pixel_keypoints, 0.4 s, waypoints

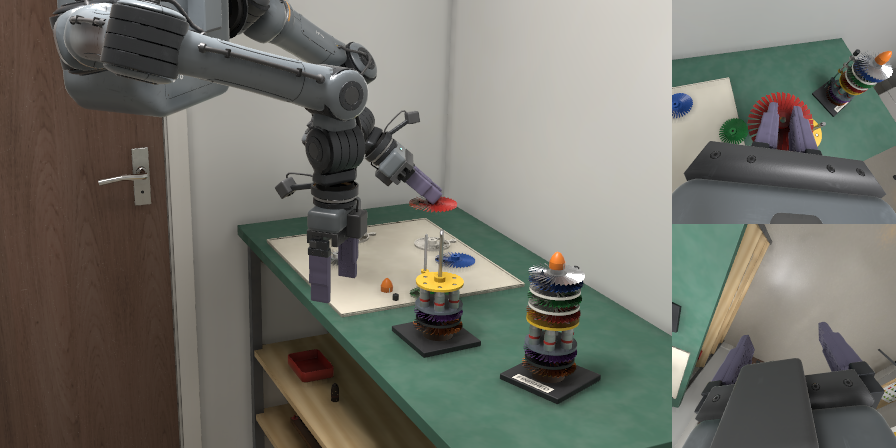R -2 85 1519, 0 94 33, -38 30 -87, 94. L 193 -61 2012, 76 63 17, -6 33 -94, 19. Base. Camera 893, 0 -94 -33

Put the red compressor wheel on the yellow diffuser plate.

R498470500 L556399469604458478602453469 B500500500
